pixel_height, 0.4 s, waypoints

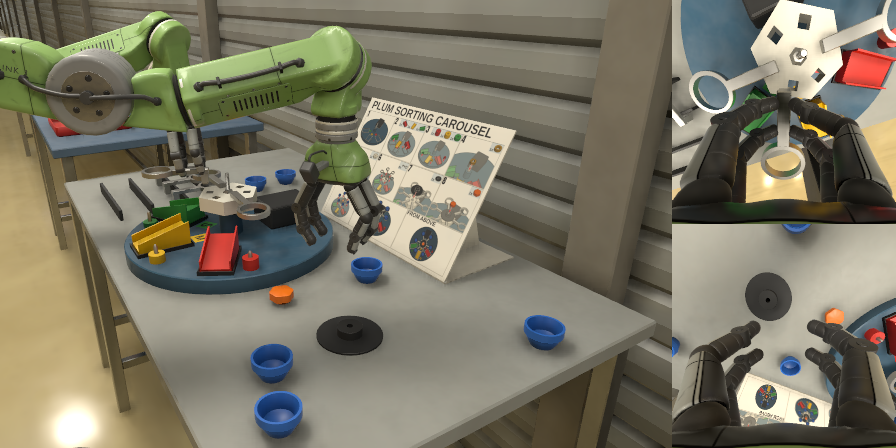R 0 335 756, 0 100 0, -90 0 44, 51, tips 19 -33 147, 18 34 147, -18 34 146, -18 -34 147. L -294 322 1069, 10 100 0, 15 -1 -99, 9, tips 18 12 145, 18 -13 145, -18 -13 145, -18 12 145. Base. Camera 489, 0 39 92, 100 0 0

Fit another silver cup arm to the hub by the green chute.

R336235154500500500499i500500500m500500500r500500500 L195169164502514499491t500470480i500543469m500543469r500458470 B500500500
